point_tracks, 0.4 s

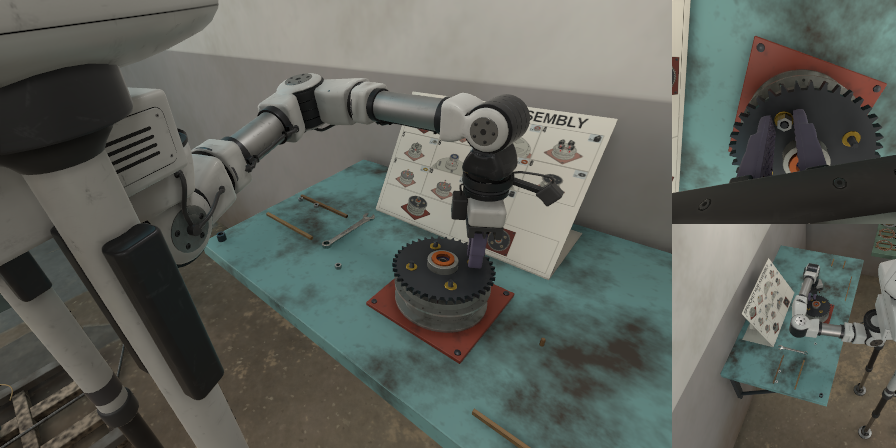R 232 52 610, 8 83 55, -23 55 -80, 20. Base. Camera 500, -9 -83 -55
0: (484.2, 191.0, 0.544)
1: (473.0, 246.9, 0.626)
2: (474.7, 261.7, 0.594)
base: (0.000, 0.000, 0.000)

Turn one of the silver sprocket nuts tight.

0: (484.1, 191.2, 0.544)
1: (463.7, 248.9, 0.624)
2: (484.6, 259.7, 0.597)
